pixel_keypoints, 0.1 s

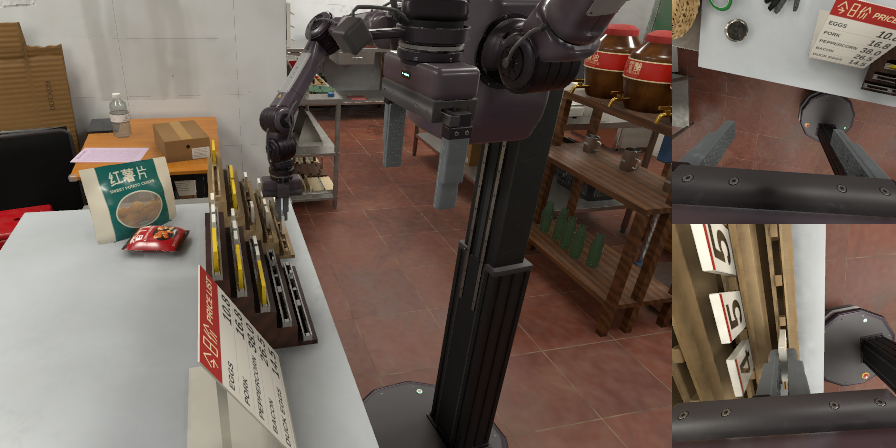R -158 -23 1460, -3 89 46, 97 -8 22, 7. L 87 -54 539, -3 89 46, -34 -44 83, 110. Base. Camera 743, 3 -89 -46

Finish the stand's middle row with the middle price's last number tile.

R443417479440475480446475479 L593252501553395501610459501 B500500500
